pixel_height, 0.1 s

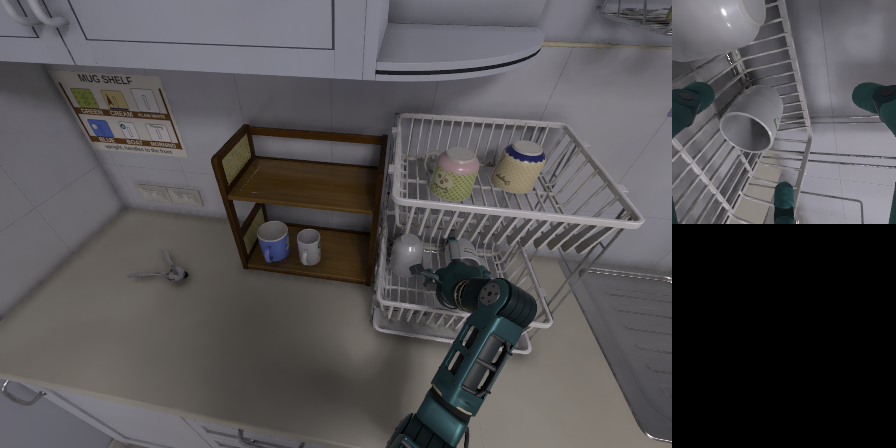R 278 539 486, 26 33 91, 71 -70 5, 117, tips 0 -67 153, 57 33 153, -58 34 153. Base. Head -1 41. Camera 725, 0 66 75, 100 0 0

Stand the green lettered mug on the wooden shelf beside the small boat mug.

R461262151493513516500t500500500i500500500m500500500
